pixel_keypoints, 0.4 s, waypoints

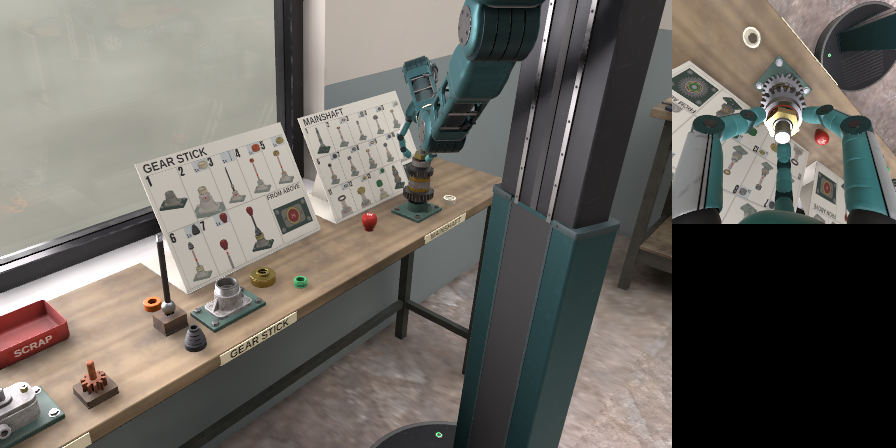R 231 -194 1595, -2 89 46, -49 39 -78, 50, tips 0 -33 152, 29 17 152, -29 17 152. Base. Camera 739, 2 -89 -46

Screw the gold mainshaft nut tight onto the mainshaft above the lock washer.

R588329501585388499584398504t500505499i494497498m506496498 B500500500
